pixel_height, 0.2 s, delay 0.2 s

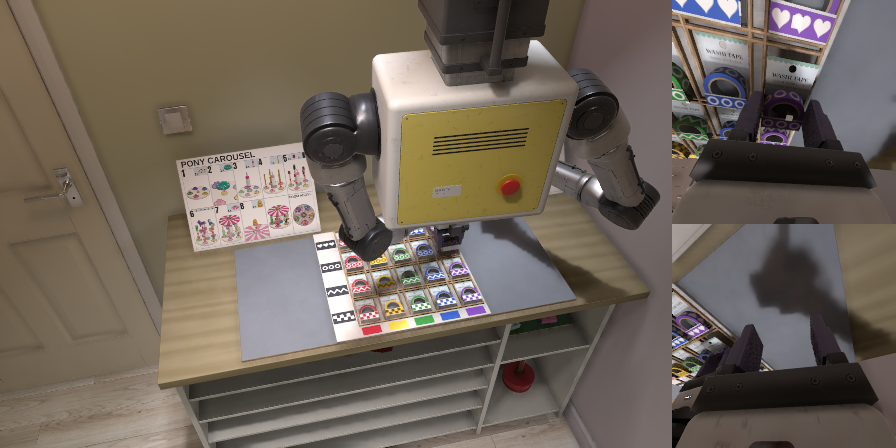R 452 1062 1210, 0 100 0, 99 0 -12, 60. L 278 1123 1126, -1 100 0, 98 1 18, 50. Base. Camera 1183, -3 68 73, 100 5 0

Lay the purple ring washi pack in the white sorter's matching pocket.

R503202122 L446242044500500499499 B500500500
